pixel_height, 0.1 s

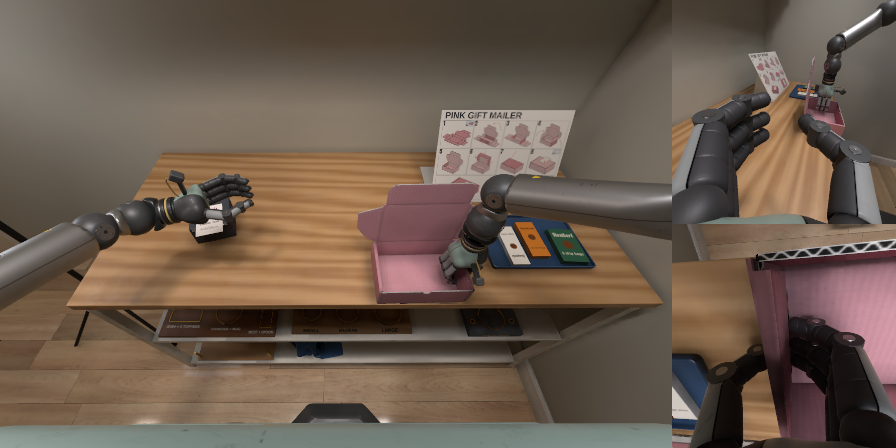R 343 695 382, 8 100 1, -100 8 -3, 9, tips 0 -13 144, 23 14 146, 0 13 146, -23 13 146. L -213 462 455, 96 0 29, 29 1 -96, 30, tips 0 25 145, 23 -23 147, 0 -23 147, -23 -23 147. Base. Camera 717, 0 78 63, 100 0 0

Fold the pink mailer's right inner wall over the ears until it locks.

R458269041500500500505t500497500i500504500m500503500r500503500 L244195256500500500501t500500500i500500500m500499500r500500500 B500500500
